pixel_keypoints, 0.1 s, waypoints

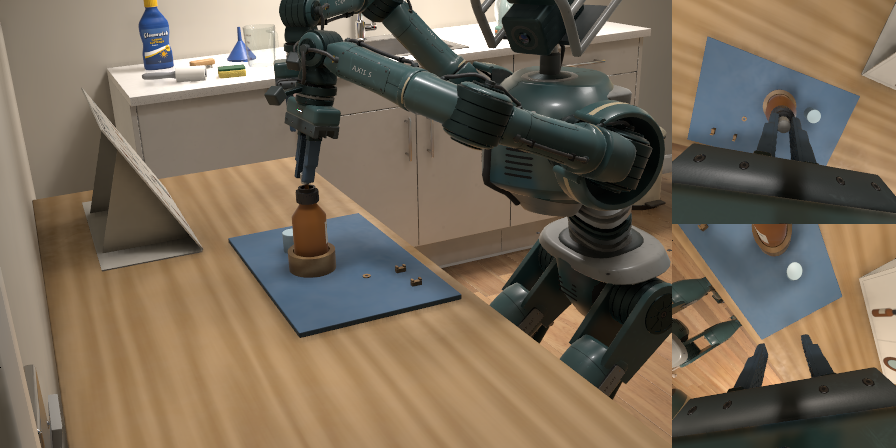R -52 -191 1561, 6 93 36, -99 8 -6, 48. L -53 -86 1403, -14 95 29, -47 -32 82, 17. Base. Camera 613, -6 -93 -36

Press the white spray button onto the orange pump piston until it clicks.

R467254500489347500454351500 L477332504465432502473439506 B500500501
